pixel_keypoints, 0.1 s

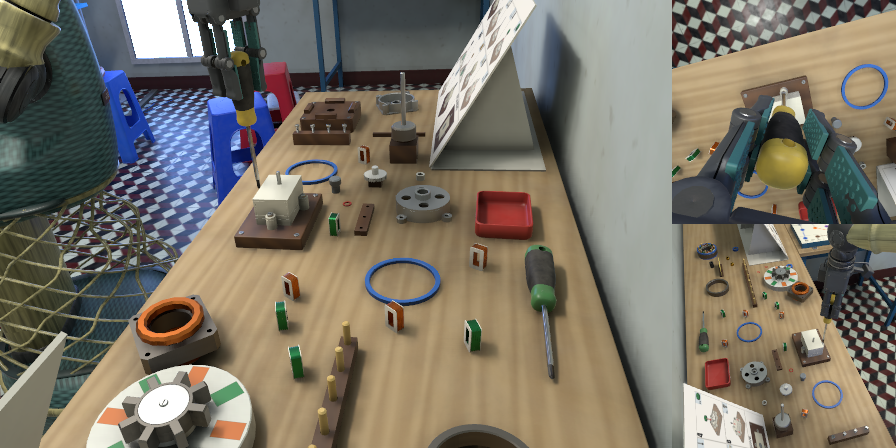R -134 -197 759, 9 86 50, 66 -43 62, 31. Camera 423, -8 -86 -51

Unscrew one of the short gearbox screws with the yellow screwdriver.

R387147501388289514418281487
